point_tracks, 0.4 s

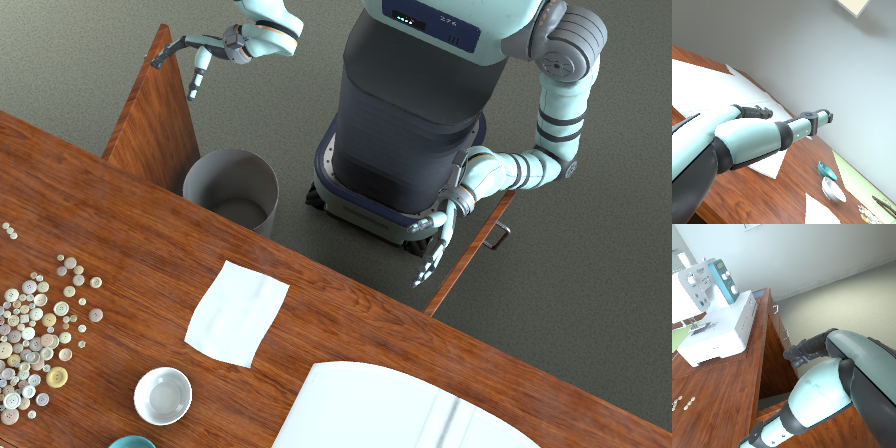R -281 -252 1280, -63 76 16, -69 -65 33, 81, tips 13 -10 103, 18 89 104, 3 90 105. L 108 28 1240, -97 21 -12, -24 -90 36, 56, tips 65 -44 89, 21 -111 91, 3 -114 98. Camera 2067, 6 -35 -93
0: (214.9, 22.4, 1.261)
1: (190.8, 94.9, 1.263)
2: (155.3, 61.1, 1.297)
3: (0.013, -0.010, 0.103)
4: (0.018, 0.089, 0.104)
5: (0.003, 0.090, 0.105)
10: (467.0, 224.1, 1.254)
11: (393.1, 219.0, 1.253)
12: (405.6, 260.3, 1.226)
13: (0.065, -0.044, 0.089)
14: (0.021, -0.111, 0.091)
15: (0.003, -0.114, 0.098)

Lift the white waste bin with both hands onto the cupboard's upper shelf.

0: (215.0, 22.4, 1.261)
1: (190.8, 94.8, 1.263)
2: (155.3, 61.0, 1.297)
10: (467.0, 224.2, 1.254)
11: (395.7, 227.7, 1.247)
12: (402.8, 251.2, 1.232)
13: (0.048, -0.087, 0.062)
14: (0.023, -0.120, 0.082)
15: (0.003, -0.128, 0.086)
